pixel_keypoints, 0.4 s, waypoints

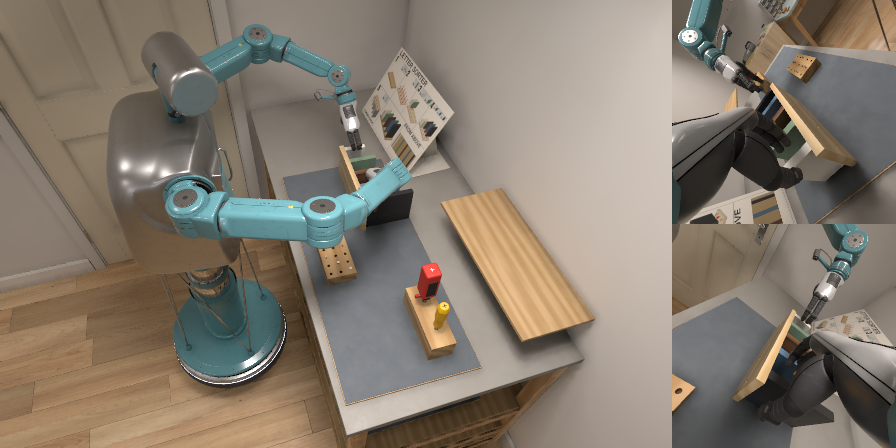R 108 -83 1427, -6 64 77, -18 -76 62, 42, tips 16 4 125, 16 79 112, 6 43 75. L 58 -278 1590, 17 58 80, -26 -76 60, 36, tips 15 -22 124, 21 -72 125, 4 -73 125. Base. Camera 1219, 0 -63 -78

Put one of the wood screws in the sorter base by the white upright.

R527424488525474494523458486t500514481i501487496m500500500 L502340499510369501515388497t500500500i500500500m500500500 B500500500
